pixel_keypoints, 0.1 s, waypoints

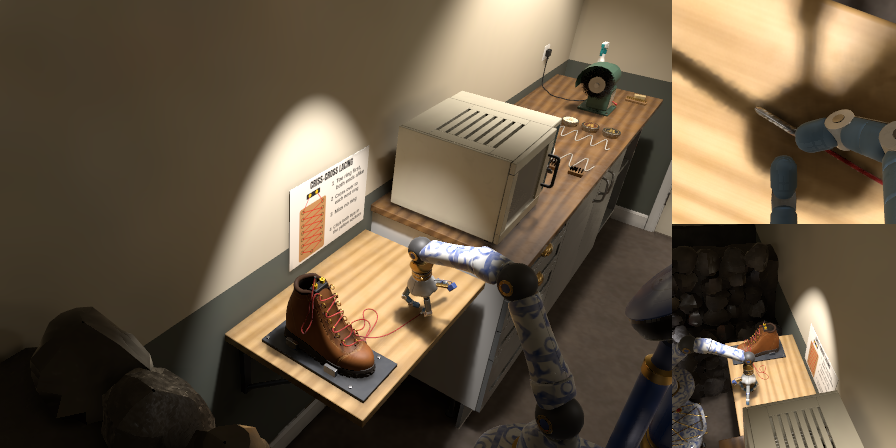R 272 261 1854, 12 75 65, -74 50 -45, 79, tips 0 -109 129, 15 9 133, -15 8 133. Base. Camera 2038, 5 -84 -54

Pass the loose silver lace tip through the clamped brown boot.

R585584500597609501574638499t500498498i500500500m500500500 B500500500
